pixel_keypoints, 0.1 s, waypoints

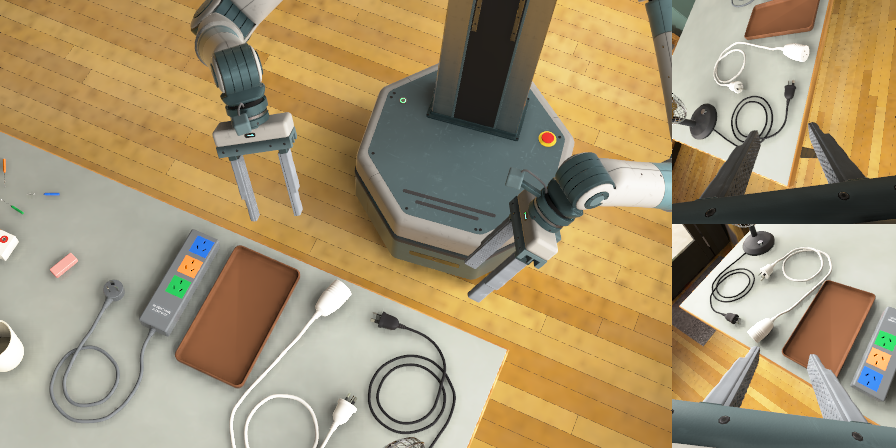R -105 -25 1680, 21 87 44, -96 12 24, 67. L 235 89 1632, -56 60 57, 4 -67 74, 68. Camera 1652, 0 -44 -90

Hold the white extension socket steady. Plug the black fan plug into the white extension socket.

R446439497476532499437523506 L650530522605567520607617524
